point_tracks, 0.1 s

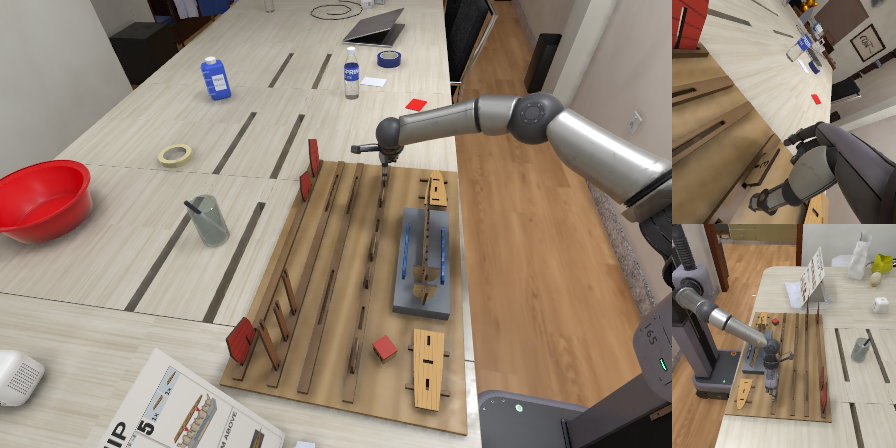R 142 -159 1017, 6 69 72, 19 -72 67, 50, tips 12 -3 104, 12 81 105, 5 37 62, -9 34 55. Base. Camera 711, -5 -69 -73
0: (387.0, 130.2, 0.930)
1: (383.8, 174.9, 0.993)
2: (386.1, 159.8, 1.040)
3: (0.012, -0.003, 0.104)
4: (0.012, 0.081, 0.105)
5: (0.005, 0.037, 0.062)
6: (-0.009, 0.034, 0.055)
base: (0.000, 0.000, 0.000)

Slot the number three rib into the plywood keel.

0: (386.8, 130.5, 0.935)
1: (383.4, 174.9, 0.999)
2: (385.8, 159.9, 1.045)
